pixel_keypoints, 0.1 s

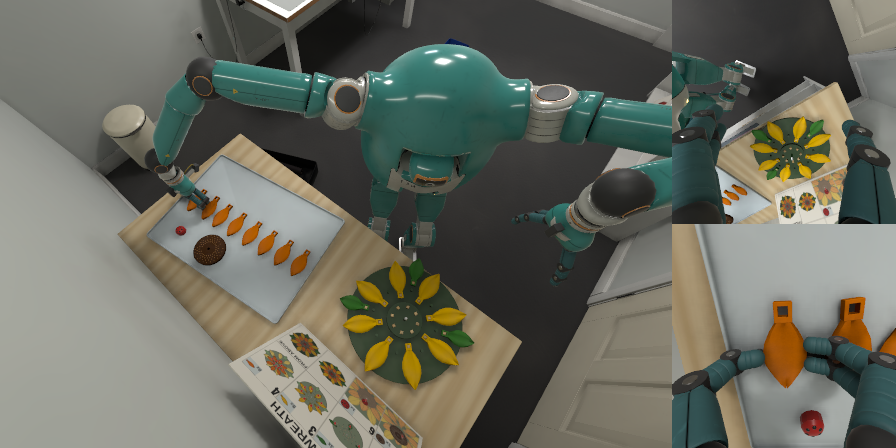R -491 -79 1089, 4 43 90, 87 44 -25, 38, tips 0 -28 129, 12 26 130, -12 28 130. L 440 53 674, 6 42 90, 24 87 -42, 126, tips 0 75 145, 12 -74 147, -12 -74 147. Base. Camera 1711, -5 -43 -90

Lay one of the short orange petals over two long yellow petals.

R343435493354459493365468495t500502500i500499500m500498499 L734500500 B500500500
